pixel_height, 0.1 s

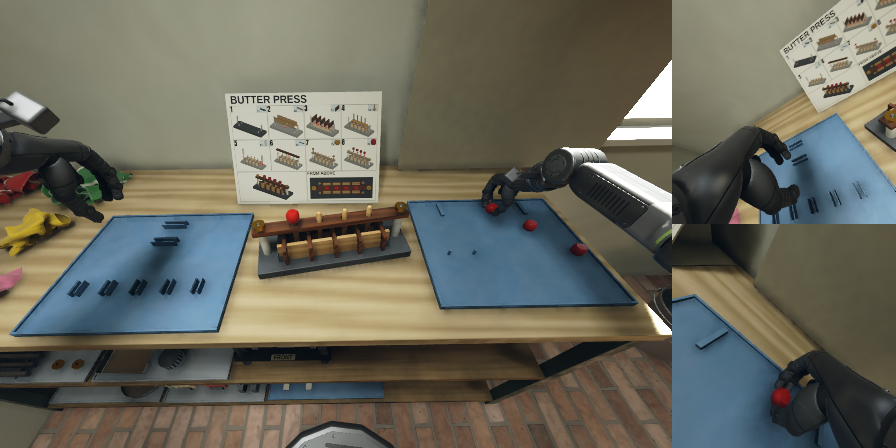R 426 470 517, 0 100 -1, -12 0 99, 21, tips 15 26 124, 24 62 126, 6 64 125, -10 40 64, -21 39 58. L -378 258 302, 0 100 0, 16 0 -99, 36, tips 15 -21 124, 24 -72 126, 7 -72 125, -10 -40 66, -21 -39 59. Base. Head 6 37. Camera 496, -1 72 70, 100 1 0

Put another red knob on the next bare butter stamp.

R491206026500500500485t501509498i499497499m500498499r500500497l501500498 L102202238500500500499t500500500i501500500m500500500r500500500l500500500 B500500500
